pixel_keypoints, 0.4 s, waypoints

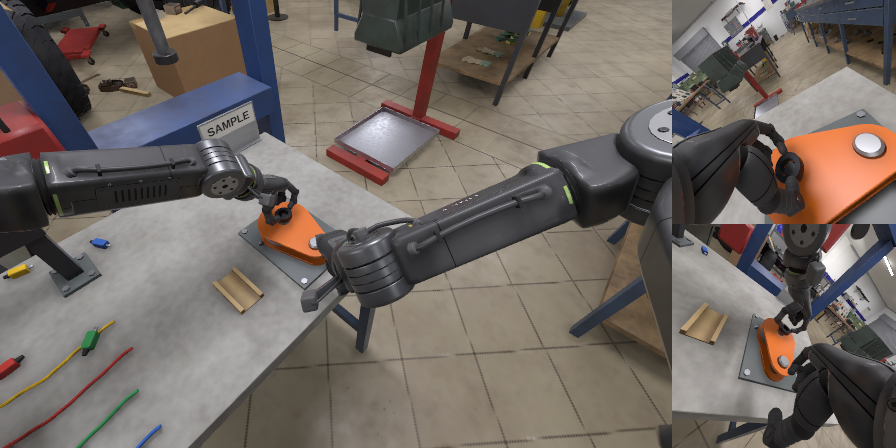R -9 81 536, -3 59 81, -37 -75 54, 30, tips 13 10 91, 13 69 91, 5 36 63, -9 34 55, -18 33 50. L -110 -21 658, 10 70 70, -45 66 -60, 18, tips 15 -17 92, 20 -58 93, 6 -37 53, -9 -36 47, -19 -36 43. Base. Head 0 49. Camera 1403, 0 -66 -75

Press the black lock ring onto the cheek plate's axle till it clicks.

R495509500t501500500i500500500m500500500r500500500l500500500 L430411504443488507449478493t503481492i498518490m500500501r500500500l500500500 B500500500
